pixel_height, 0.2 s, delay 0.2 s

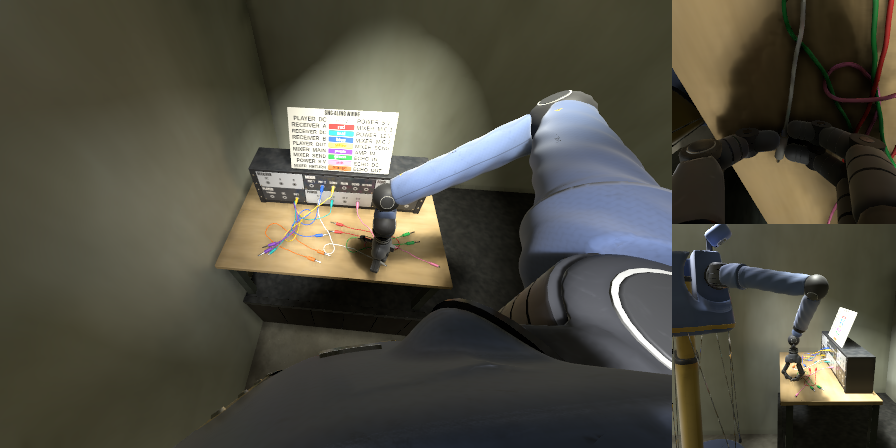R 189 856 444, 9 100 -2, 44 -3 90, 6, tips 0 -16 158, 15 13 159, -15 11 160. Head -19 53. Camera 858, 1 80 60, 100 -1 0

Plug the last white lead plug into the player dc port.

R378261000500500500494t500520488i500485492m500483490 E501500
